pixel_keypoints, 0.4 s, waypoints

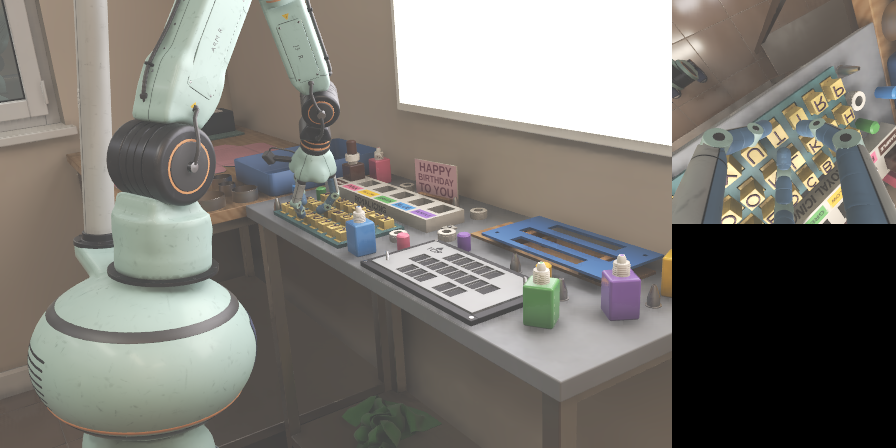R -58 -37 1500, -11 76 64, 52 -50 69, 32, tips 0 -24 147, 21 12 147, -21 12 147. Base. Camera 471, -9 -95 -31

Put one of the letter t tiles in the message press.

R478409501467485502478471500t500502500i498499500m502498500 B500500500
